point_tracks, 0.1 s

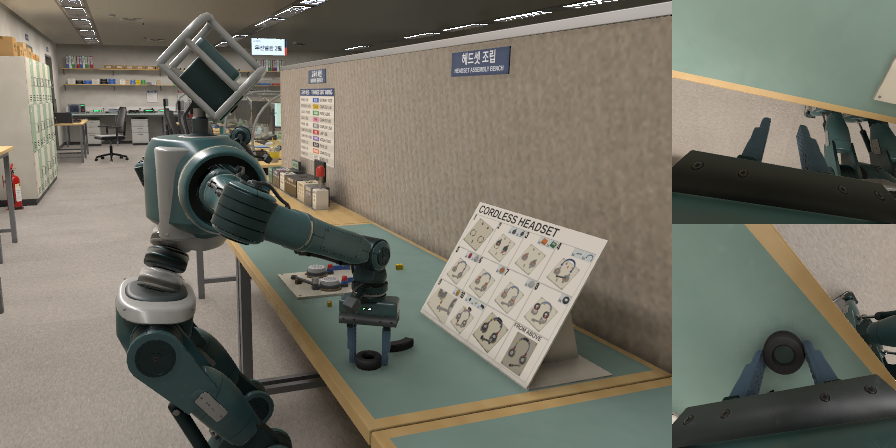R 64 259 1202, 0 98 20, -98 -5 21, 52. L -291 -70 1953, 0 98 21, 31 20 -93, 37. Base. Camera 517, 0 -98 -21
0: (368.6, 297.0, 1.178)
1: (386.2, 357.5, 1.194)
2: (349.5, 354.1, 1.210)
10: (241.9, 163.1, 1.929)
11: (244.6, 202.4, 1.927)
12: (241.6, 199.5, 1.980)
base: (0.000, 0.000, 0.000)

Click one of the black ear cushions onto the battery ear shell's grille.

0: (368.4, 296.9, 1.178)
1: (383.0, 357.1, 1.196)
2: (352.4, 354.2, 1.208)
10: (242.0, 163.1, 1.929)
11: (244.6, 202.4, 1.927)
12: (241.6, 199.5, 1.980)
